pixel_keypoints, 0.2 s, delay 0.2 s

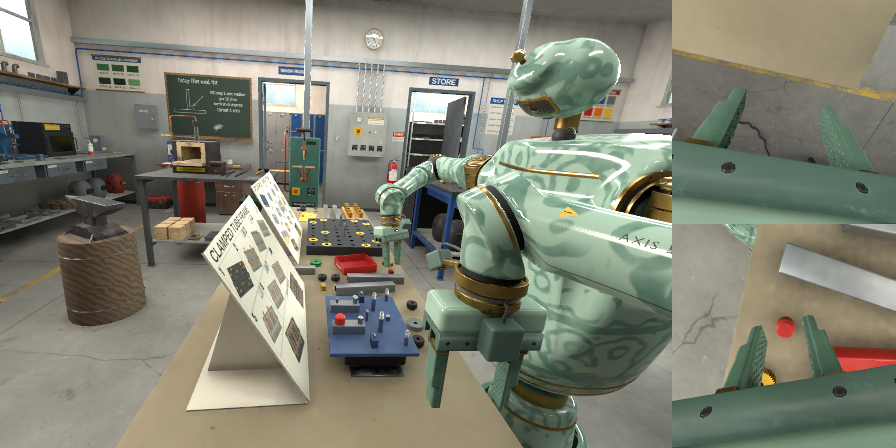R 184 124 998, 6 99 11, -82 11 -56, 36. L 153 196 357, -5 97 26, 100 3 8, 69. Base. Camera 1264, 5 -96 -27

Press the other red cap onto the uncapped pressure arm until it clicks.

R553514508561565508549570508 L647610500
